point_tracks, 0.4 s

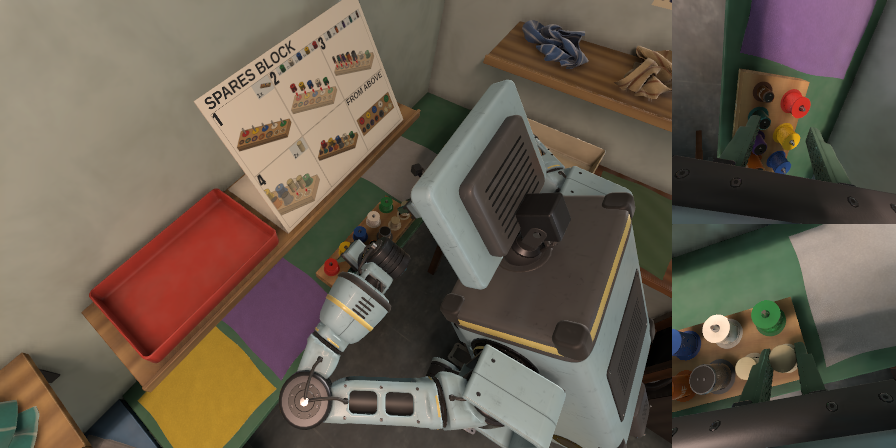R 211 -54 1079, -34 14 93, 68 -64 35, 26. L 37 114 935, -34 20 92, -69 -71 -10, 55. Base. Camera 969, -6 -54 -84
0: (427.7, 196.9, 0.968)
1: (399.9, 210.1, 1.071)
2: (409.1, 200.6, 1.087)
10: (368.7, 261.7, 0.825)
11: (339.4, 256.3, 0.931)
12: (359.1, 276.2, 0.939)
base: (0.000, 0.000, 0.000)

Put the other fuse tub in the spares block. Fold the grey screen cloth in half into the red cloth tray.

0: (426.5, 198.7, 0.976)
1: (400.1, 210.4, 1.081)
2: (407.1, 203.3, 1.094)
10: (368.7, 261.7, 0.825)
11: (339.4, 256.2, 0.931)
12: (359.1, 276.2, 0.939)
